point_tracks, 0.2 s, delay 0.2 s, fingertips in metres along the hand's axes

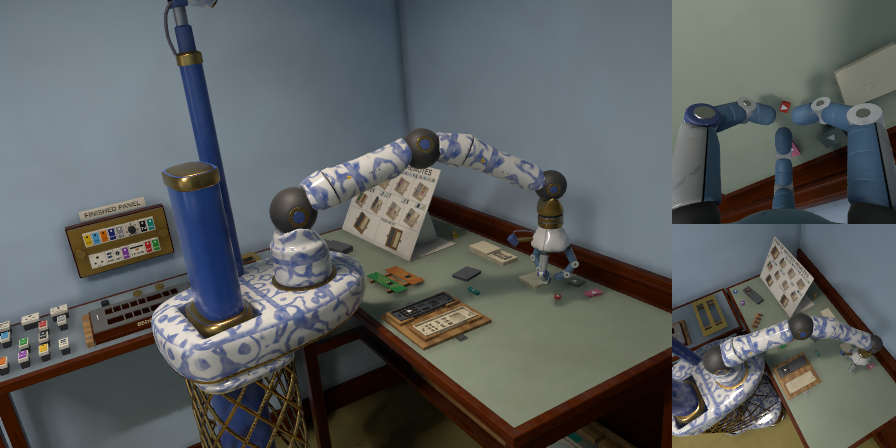R 548 142 1474, 13 93 34, 63 -34 70, 18, tips 0 -18 133, 15 8 132, -15 8 133. Base. Camera 760, -13 -93 -34
0: (549.6, 234.9, 1.433)
1: (546.8, 281.5, 1.460)
2: (552.3, 275.4, 1.487)
3 thumb: (0.000, -0.018, 0.133)
4 index: (0.015, 0.008, 0.132)
5 middle: (-0.015, 0.008, 0.133)
base: (0.000, 0.000, 0.000)

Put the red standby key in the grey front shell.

0: (556.5, 236.0, 1.434)
1: (555.6, 282.7, 1.459)
2: (557.6, 276.0, 1.490)
3 thumb: (0.000, -0.017, 0.133)
4 index: (0.015, 0.008, 0.133)
